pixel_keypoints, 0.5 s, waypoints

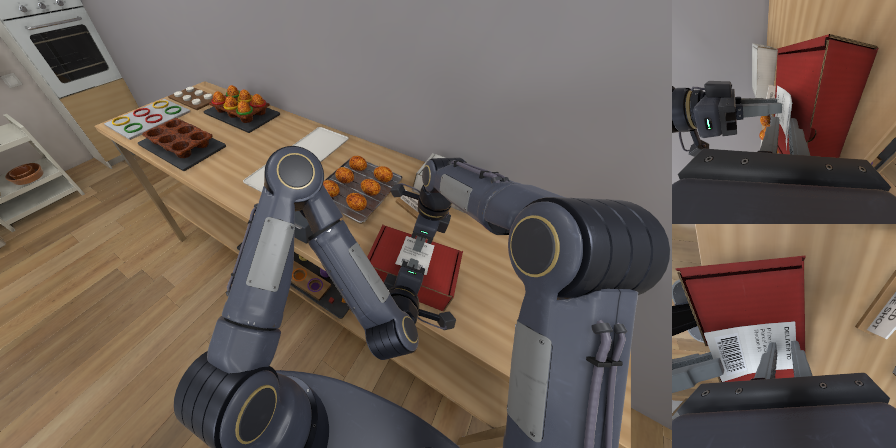R 217 49 726, 0 66 75, 42 -68 60, 20. L 180 103 661, 38 -38 84, -16 87 47, 13. Base. Camera 1527, 0 -66 -75

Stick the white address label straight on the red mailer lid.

R595477496581532500584519493 L547591414556564444565525412 B500500500
